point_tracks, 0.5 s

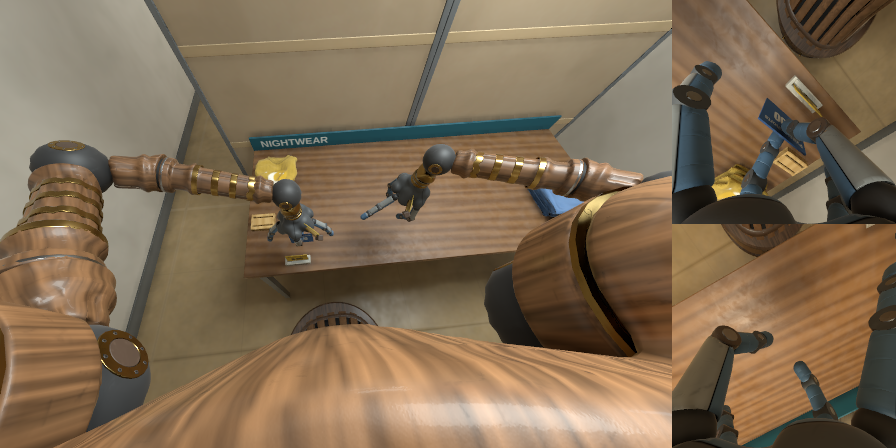R 227 -64 862, -18 39 90, -40 -87 29, 50, tips 0 -35 179, 146 0 158, 0 35 179, -146 0 158. L -136 45 864, 0 45 89, 9 89 -45, 0, tips 0 9 178, 116 0 176, 0 -9 178, -117 0 176. Base. Camera 971, 0 -45 -89
0: (409.0, 190.1, 0.754)
1: (398.4, 214.1, 0.852)
2: (389.8, 198.7, 0.873)
3: (0.000, -0.035, 0.179)
4: (0.146, 0.000, 0.158)
5: (0.000, 0.035, 0.179)
6: (-0.146, 0.000, 0.158)
10: (294.8, 220.5, 0.757)
11: (299.8, 237.2, 0.859)
12: (299.7, 232.4, 0.868)
13: (0.000, 0.009, 0.178)
14: (0.116, 0.000, 0.176)
15: (0.000, -0.009, 0.178)
16: (-0.117, 0.000, 0.176)
base: (0.000, 0.000, 0.000)

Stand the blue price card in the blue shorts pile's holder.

0: (409.2, 190.0, 0.755)
1: (398.6, 214.0, 0.853)
2: (389.9, 198.7, 0.873)
10: (295.1, 220.4, 0.757)
11: (300.0, 237.1, 0.860)
12: (299.9, 232.3, 0.869)
13: (0.000, 0.001, 0.174)
15: (0.000, 0.002, 0.171)
base: (-0.002, -0.071, -0.001)
